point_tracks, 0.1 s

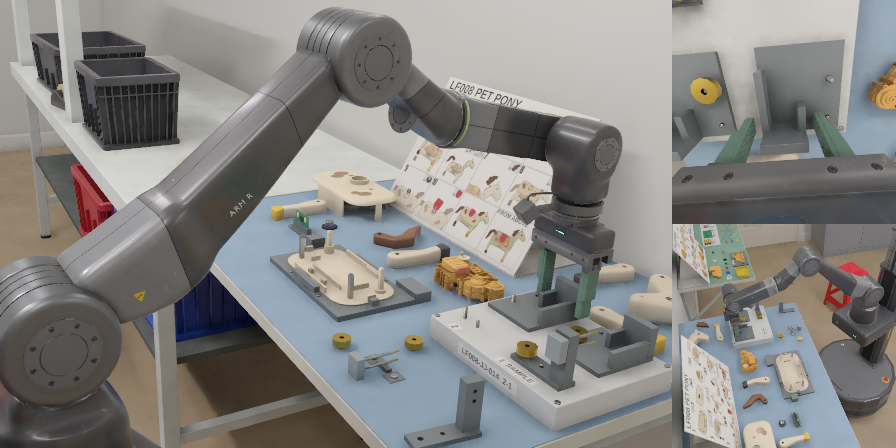R 328 107 1110, -3 94 35, -48 -32 82, 67. Base. Camera 545, 3 -93 -36
0: (573.8, 219.5, 1.068)
1: (584.2, 309.8, 1.075)
2: (541.1, 285.6, 1.145)
base: (0.000, 0.000, 0.000)

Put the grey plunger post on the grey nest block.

0: (574.0, 214.9, 1.065)
1: (584.5, 305.5, 1.072)
2: (541.2, 281.5, 1.143)
